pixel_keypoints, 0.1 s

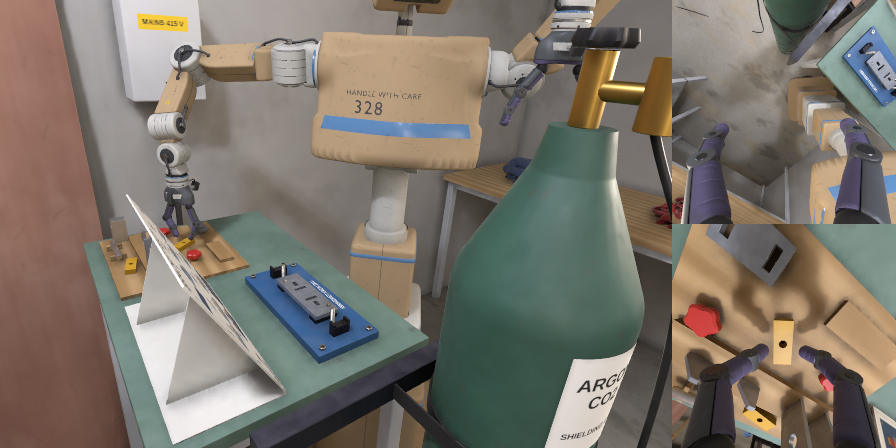R -440 28 1200, -4 92 39, 94 17 -31, 35, tips 0 -26 146, 0 25 147. L 386 -188 756, -4 92 39, -98 -11 15, 126, tips 0 75 146, 0 -74 147. Base. Camera 560, 4 -92 -39

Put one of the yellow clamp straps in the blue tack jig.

R343457501339513502356519500t500500500i500500500 L726239500 B500500500
